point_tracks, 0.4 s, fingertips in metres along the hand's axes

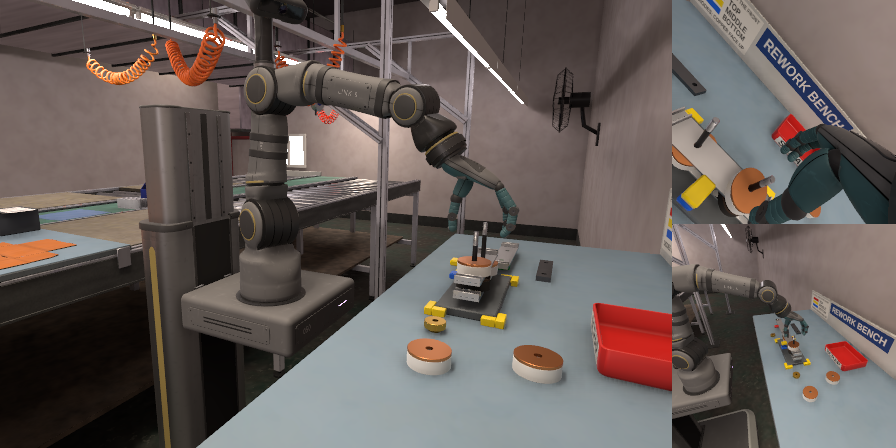R 224 5 654, 0 98 18, 89 9 -46, 67, tips 13 -1 105, 18 79 105, 3 79 106. Base. Camera 258, 0 -98 -19
0: (482.5, 148.3, 0.632)
1: (449.7, 223.5, 0.674)
2: (507.1, 228.4, 0.634)
3 thumb: (0.013, -0.001, 0.105)
4 index: (0.018, 0.079, 0.105)
5 middle: (0.003, 0.079, 0.106)
base: (0.000, 0.000, 0.000)

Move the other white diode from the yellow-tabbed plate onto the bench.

0: (480.3, 174.3, 0.640)
1: (447.8, 246.9, 0.683)
2: (504.4, 253.3, 0.643)
